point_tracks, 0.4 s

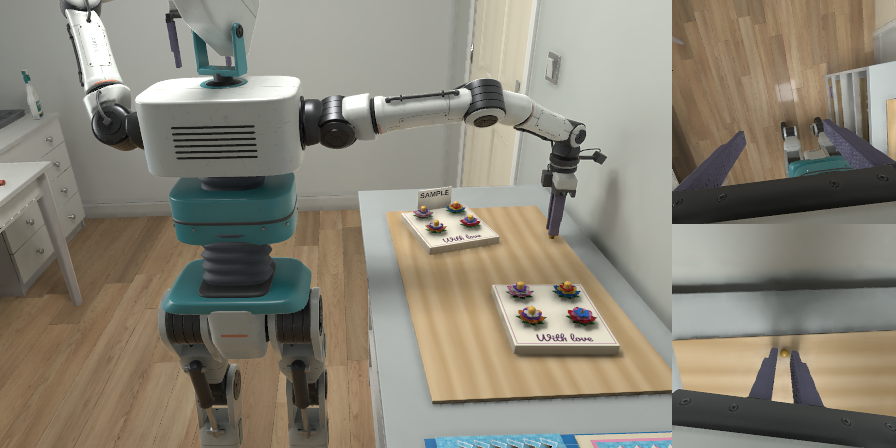R 568 10 1410, 4 88 47, -16 47 -87, 21. L -365 -446 1482, 3 89 46, 100 -2 -4, 128. Base. Camera 1560, -3 -89 -46
0: (558.9, 185.0, 1.354)
1: (550.2, 223.3, 1.428)
2: (553.1, 230.7, 1.392)
10: (195.8, 15.0, 1.426)
11: (229.1, 60.6, 1.479)
12: (176.0, 62.1, 1.485)
base: (0.000, 0.000, 0.000)

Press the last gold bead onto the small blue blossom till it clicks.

0: (558.0, 189.6, 1.360)
1: (549.4, 227.5, 1.434)
2: (552.3, 234.9, 1.398)
10: (195.9, 15.0, 1.426)
11: (229.2, 60.6, 1.479)
12: (176.1, 62.1, 1.485)
